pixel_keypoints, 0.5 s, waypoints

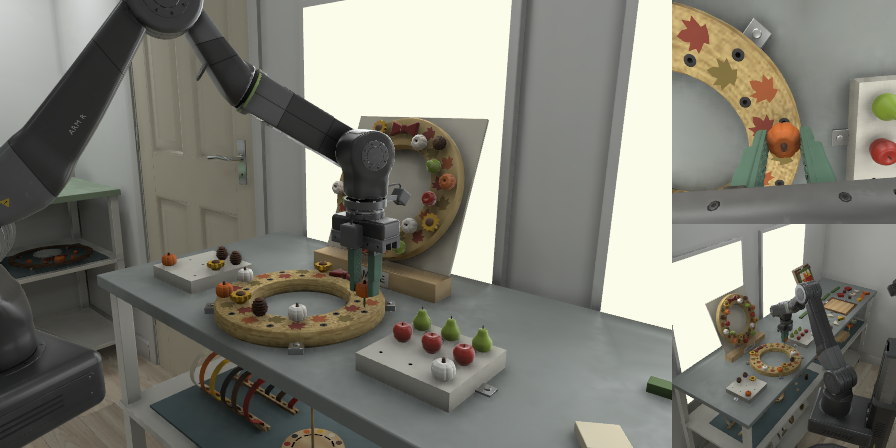R 48 105 877, 0 97 23, 73 16 -67, 29. Base. Camera 384, 0 -97 -23

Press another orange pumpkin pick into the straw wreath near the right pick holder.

R527517509518614505535623513
